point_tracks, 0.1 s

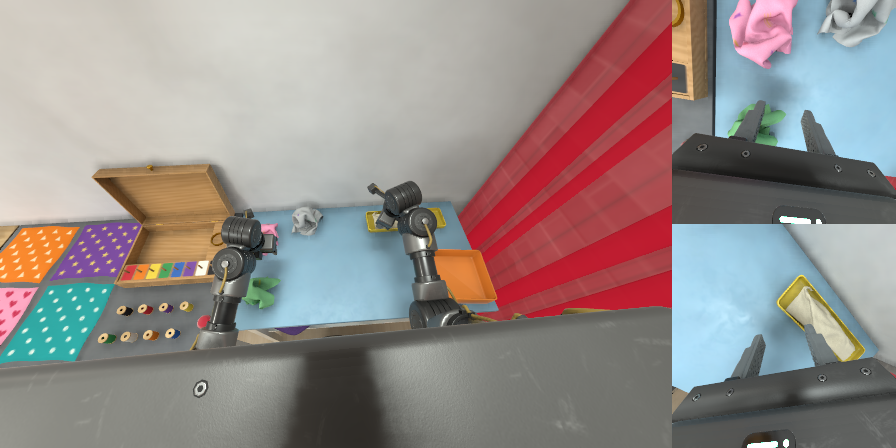R 168 -21 792, -4 23 97, 48 -85 22, 56. L -235 92 748, -2 35 94, 100 -2 3, 51. Base. Head -5 57. Camera 838, 0 -54 -84
0: (392.2, 206.8, 0.676)
1: (377.6, 226.2, 0.784)
2: (387.0, 208.2, 0.801)
10: (252.8, 240.7, 0.635)
11: (275.3, 250.3, 0.749)
12: (253.7, 250.8, 0.747)
base: (0.000, 0.000, 0.000)
head: (-0.086, 0.995)

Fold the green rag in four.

0: (389.8, 214.8, 0.667)
1: (373.5, 231.0, 0.778)
2: (386.3, 213.1, 0.792)
10: (251.6, 244.0, 0.647)
11: (273.9, 254.0, 0.759)
12: (252.7, 254.7, 0.757)
head: (-0.083, 0.996)
